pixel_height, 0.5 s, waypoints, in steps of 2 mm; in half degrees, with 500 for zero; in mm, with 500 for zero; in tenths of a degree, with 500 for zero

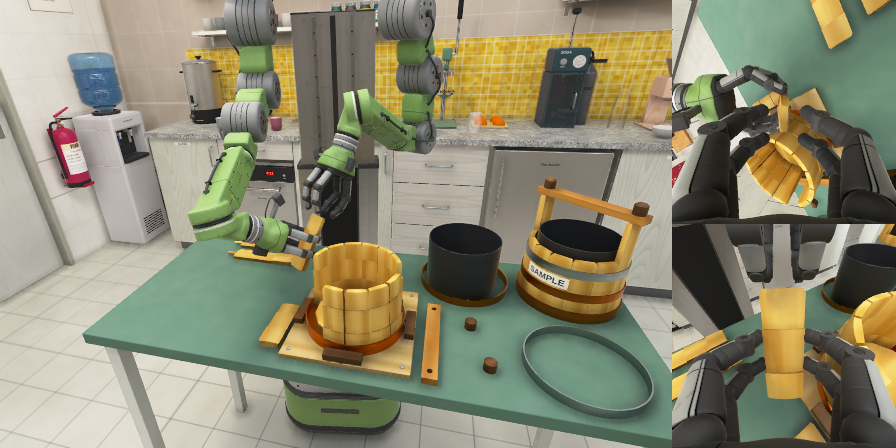R -87 427 808, 65 50 57, 66 0 -75, 38, tips 18 -27 146, 18 27 146, -18 27 146, -18 -27 146. L -47 355 842, -38 87 -33, 65 50 57, 34, tips 19 25 147, 18 -25 147, -18 -25 147, -18 25 147. Base. Camera 1370, -2 43 90, 100 4 0

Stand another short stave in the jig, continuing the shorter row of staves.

R305240472500500500486t500507498i500489497m500488497r500513497 L317218495498502501482t500491500i500511500m500509500r500489500 B500500500
